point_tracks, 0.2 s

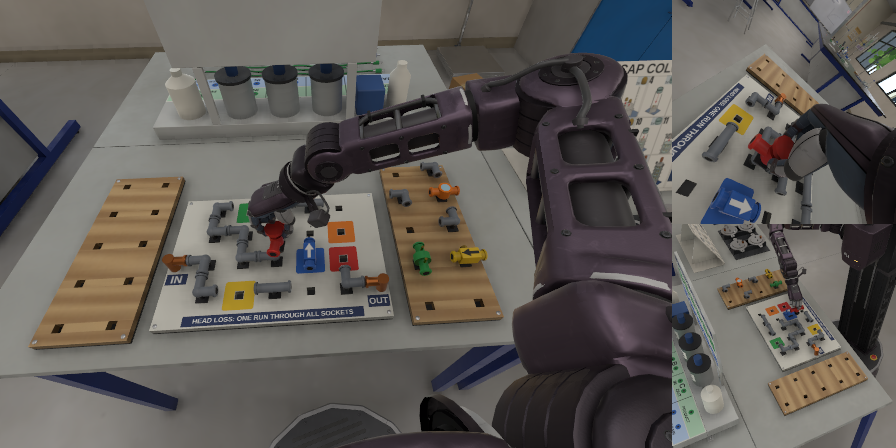R -111 15 544, -3 60 80, -100 -6 2, 13, tips 13 20 104, 13 54 105, 5 37 58, -8 34 52, -18 34 46. Base. Head -18 53. Camera 558, 0 -61 -79
0: (261.6, 184.0, 0.448)
1: (282.0, 231.8, 0.544)
2: (263.6, 230.6, 0.544)
3: (0.013, 0.020, 0.104)
4: (0.013, 0.054, 0.105)
5: (0.005, 0.037, 0.058)
6: (-0.008, 0.034, 0.052)
7: (-0.018, 0.034, 0.046)
base: (0.000, 0.000, 0.000)
head: (-0.320, 0.918)

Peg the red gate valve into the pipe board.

0: (297.7, 182.9, 0.455)
1: (307.8, 230.0, 0.551)
2: (296.8, 229.6, 0.551)
3: (0.013, 0.023, 0.104)
4: (0.014, 0.050, 0.104)
6: (-0.008, 0.034, 0.051)
7: (-0.017, 0.034, 0.047)
